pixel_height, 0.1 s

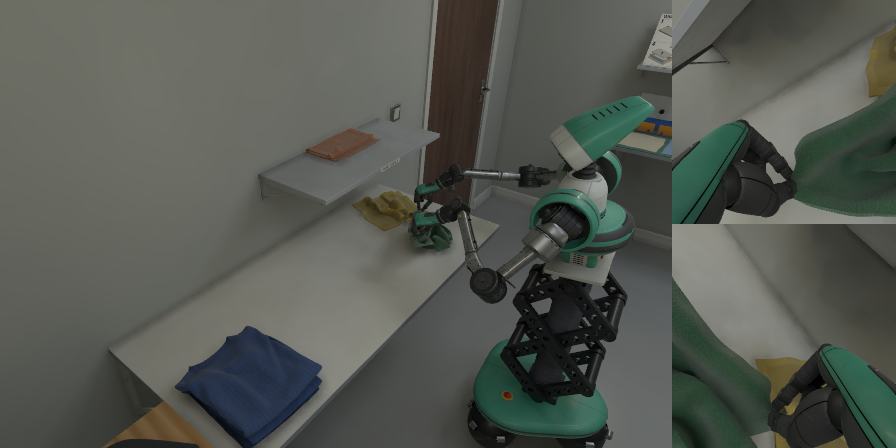R 345 1055 1812, -20 98 4, -97 -20 12, 0, tips 15 32 124, 17 46 124, 6 45 63, -10 43 56, -22 42 51. L 299 1033 1565, -23 97 10, 90 25 -36, 0, tips 15 -41 124, 17 -56 126, 6 -45 63, -10 -43 56, -22 -42 51. Base. Camera 1170, -1 53 85, 100 2 0

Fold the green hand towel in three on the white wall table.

R421203135500501505500t503525491i505476487m500500500r500500500l500500500 L416232149501505502500t503476489i504526487m500500500r500500499l500500500 B500500500
